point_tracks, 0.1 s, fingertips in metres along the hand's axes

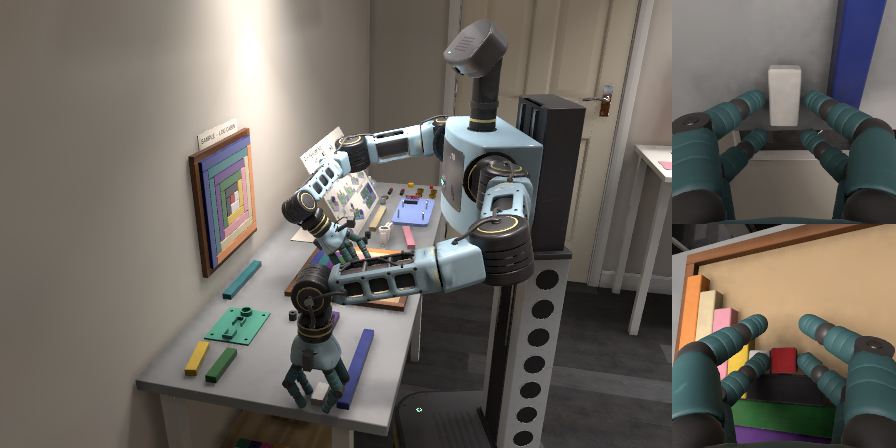R 61 102 1402, 69 65 32, -25 62 -75, 23, tips 19 -20 131, 19 19 130, -19 19 131, -19 -21 131. L -34 310 968, 1 92 38, 96 10 -27, 29, tips 18 22 131, 19 -22 131, -19 -22 131, -19 22 131. Base. Camera 675, -1 -92 -38
0: (326.5, 232.3, 1.365)
1: (360.3, 256.6, 1.419)
2: (356.8, 267.8, 1.386)
3 thumb: (0.019, -0.020, 0.131)
4 index: (0.019, 0.019, 0.130)
5 middle: (-0.019, 0.019, 0.131)
6 ring: (-0.019, -0.021, 0.131)
10: (314.5, 339.6, 0.922)
11: (329.1, 398.2, 0.962)
12: (303.4, 393.2, 0.975)
13 thumb: (0.018, 0.022, 0.131)
14 index: (0.019, -0.022, 0.131)
15 middle: (-0.019, -0.022, 0.131)
16 ring: (-0.019, 0.022, 0.131)
base: (0.000, 0.000, 0.000)

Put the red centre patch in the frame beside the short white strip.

0: (326.6, 232.4, 1.365)
1: (360.5, 256.0, 1.421)
2: (356.6, 268.6, 1.385)
3 thumb: (0.019, -0.022, 0.131)
4 index: (0.019, 0.022, 0.131)
5 middle: (-0.019, 0.024, 0.131)
6 ring: (-0.019, -0.022, 0.131)
10: (314.3, 339.6, 0.922)
11: (329.0, 398.3, 0.962)
12: (303.3, 393.3, 0.975)
15 middle: (-0.019, -0.021, 0.131)
